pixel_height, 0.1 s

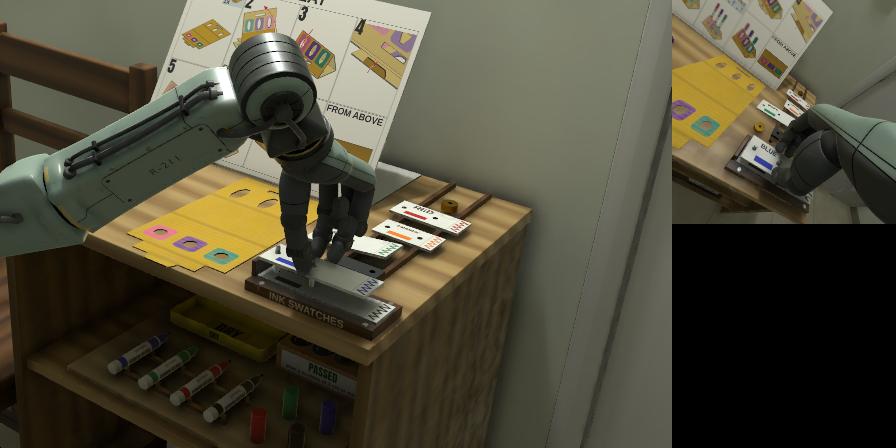R 18 478 925, 1 100 -1, 57 1 82, 25, tips 19 35 148, 30 77 149, 9 81 150, -14 51 68. Camera 537, 4 43 90, 100 -9 0

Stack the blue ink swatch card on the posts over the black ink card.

R314254056500500500485t501507499i499498500m500495498r500500500
